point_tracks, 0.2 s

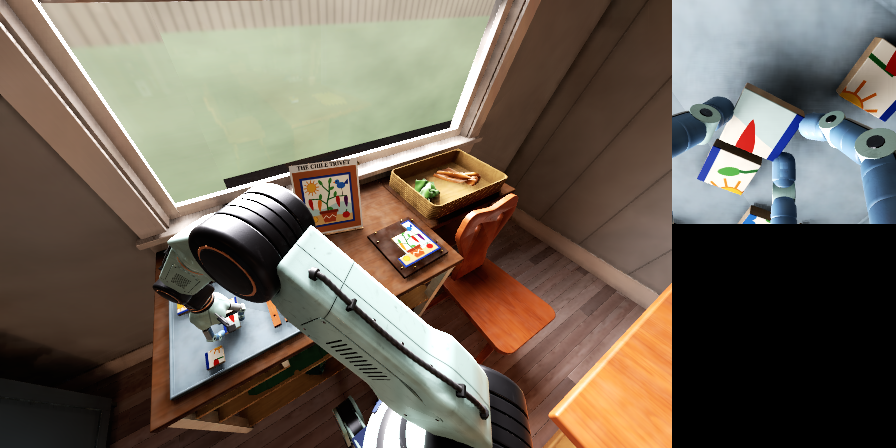R -329 296 658, 0 69 72, -89 33 -32, 44, tips 0 -47 147, 18 10 148, -19 11 148. Base. Camera 717, 0 -69 -72
0: (206.3, 306.4, 0.572)
1: (234.3, 318.7, 0.668)
2: (211.6, 329.0, 0.648)
3: (0.000, -0.047, 0.147)
4: (0.018, 0.010, 0.148)
5: (-0.019, 0.011, 0.148)
base: (0.000, 0.000, 0.000)

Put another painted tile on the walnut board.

0: (204.6, 304.7, 0.564)
1: (230.6, 318.6, 0.659)
2: (213.0, 326.6, 0.643)
3: (0.000, -0.043, 0.146)
4: (0.018, 0.007, 0.147)
5: (-0.018, 0.008, 0.147)
